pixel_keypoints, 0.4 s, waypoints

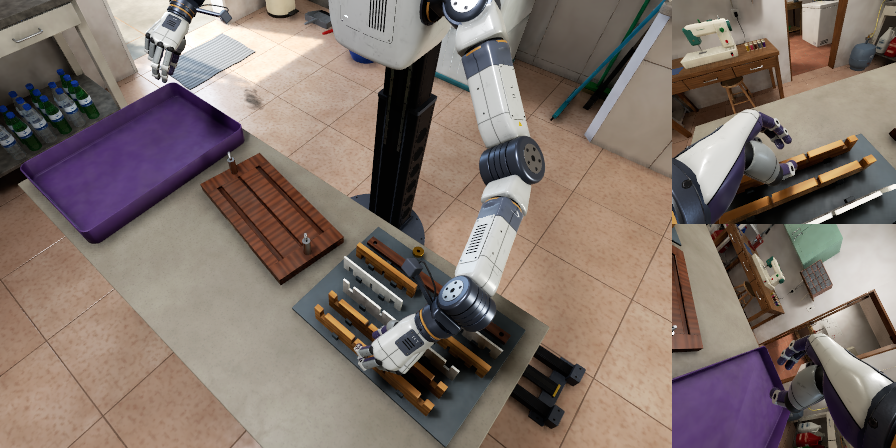R -435 -387 1062, -40 72 57, -12 57 -81, 37, tips 15 21 124, 24 72 125, 6 73 125, -10 40 66, -21 39 60. L 67 232 810, -34 26 90, 68 -59 43, 26, tips 15 -26 124, 24 -67 125, 6 -67 125, -10 -40 66, -22 -39 60. Base. Camera 905, -1 -60 -80

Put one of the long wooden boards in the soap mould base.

R339205500337268503326279497t500500500i500500500m500499500r500500500l501500499 L562685531542671528525698526t500500500i500500500m500500500r500500500l500500500
